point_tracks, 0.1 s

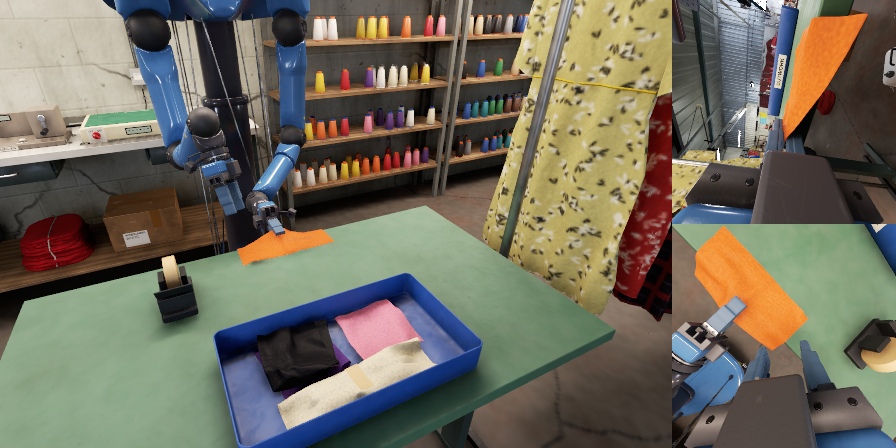R -265 -43 965, 29 93 21, -14 26 -96, 45. L -161 29 1056, 45 44 -78, 0 87 50, 6. Base. Camera 548, -1 -87 -49
0: (217.1, 161.9, 0.939)
1: (238.3, 204.0, 0.996)
2: (228.2, 209.4, 0.934)
10: (265.8, 215.1, 1.149)
11: (279.0, 237.0, 1.062)
12: (278.2, 229.1, 1.049)
base: (0.000, 0.000, 0.000)

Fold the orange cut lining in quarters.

0: (218.9, 160.9, 0.927)
1: (240.5, 203.2, 0.985)
2: (227.7, 209.7, 0.925)
10: (265.7, 214.5, 1.149)
11: (278.8, 235.7, 1.061)
12: (278.2, 228.6, 1.049)
